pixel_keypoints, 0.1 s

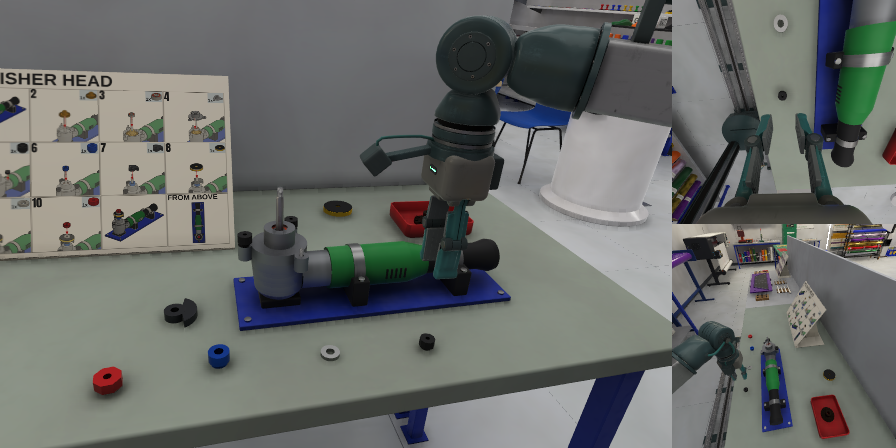R 122 39 553, -7 90 43, -20 -44 87, 30. Base. Camera 403, 7 -90 -44

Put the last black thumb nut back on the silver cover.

R615482548607631546588597542 B500500500
